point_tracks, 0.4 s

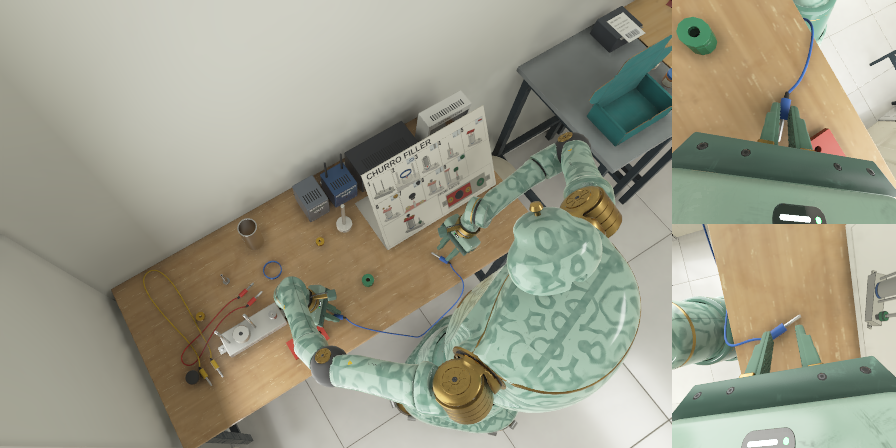R 332 84 1661, -29 56 78, -55 -76 34, 32. L -1 272 1627, 59 41 70, -18 91 -37, 13. Base. Camera 1624, -5 -38 -92
0: (463.3, 228.9, 1.568)
1: (449.8, 257.4, 1.652)
2: (439.3, 244.0, 1.670)
10: (309.4, 302.2, 1.543)
11: (333.6, 319.9, 1.621)
12: (335.6, 309.3, 1.633)
base: (0.000, 0.000, 0.000)

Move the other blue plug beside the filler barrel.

0: (464.1, 230.9, 1.562)
1: (448.6, 257.7, 1.649)
2: (440.3, 243.1, 1.668)
10: (309.5, 302.2, 1.543)
11: (334.0, 317.8, 1.623)
12: (335.2, 311.3, 1.631)
